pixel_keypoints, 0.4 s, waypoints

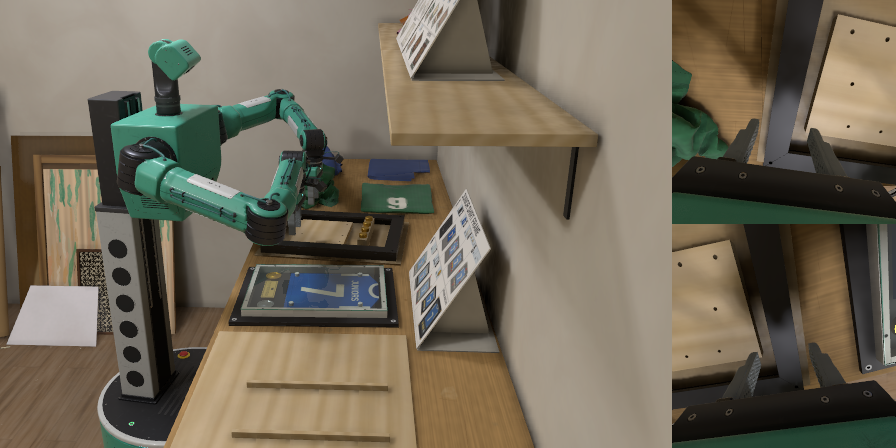R -127 10 2021, 0 93 36, -17 36 -92, 62. L -79 -92 2286, 0 93 36, -17 35 -92, 62. Base. Camera 831, -1 -93 -36

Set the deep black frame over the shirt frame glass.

R490467498493514498488529498 L504427498502481499507469499 B500500500
